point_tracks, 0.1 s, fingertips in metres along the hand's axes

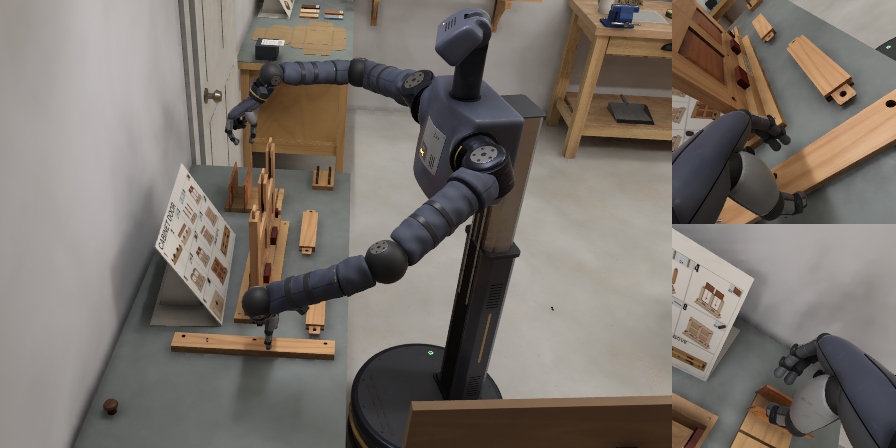R -288 -263 2090, 5 90 44, -100 5 3, 30, tips 15 24 124, 24 69 125, 6 69 126, -10 40 66, -21 39 60. L -168 282 1716, -5 83 56, -3 56 -83, 59, tips 15 -10 124, 24 -83 125, 7 -84 126, -10 -40 66, -21 -39 60. Base. Camera 1268, 5 -82 -56
0: (237.9, 101.1, 2.037)
1: (250.4, 138.3, 2.089)
2: (234.5, 139.1, 2.091)
3 thumb: (0.015, 0.024, 0.124)
4 index: (0.024, 0.069, 0.125)
5 middle: (0.006, 0.069, 0.126)
6 ring: (-0.010, 0.040, 0.066)
7 little: (-0.021, 0.039, 0.060)
10: (268.7, 297.2, 1.648)
11: (267.5, 344.0, 1.683)
12: (270.8, 322.7, 1.748)
13 thumb: (0.015, -0.010, 0.124)
14 index: (0.024, -0.083, 0.125)
15 middle: (0.007, -0.084, 0.126)
16 ring: (-0.010, -0.040, 0.066)
17 little: (-0.021, -0.039, 0.060)
base: (0.000, 0.000, 0.000)

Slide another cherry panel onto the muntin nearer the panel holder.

0: (240.8, 109.9, 2.082)
1: (252.2, 145.6, 2.140)
2: (236.8, 146.0, 2.141)
3 thumb: (0.015, 0.025, 0.125)
4 index: (0.023, 0.068, 0.125)
6 ring: (-0.010, 0.041, 0.066)
7 little: (-0.021, 0.039, 0.059)
10: (268.7, 297.1, 1.649)
11: (267.4, 343.9, 1.683)
12: (270.8, 322.5, 1.749)
17 little: (-0.021, -0.039, 0.059)
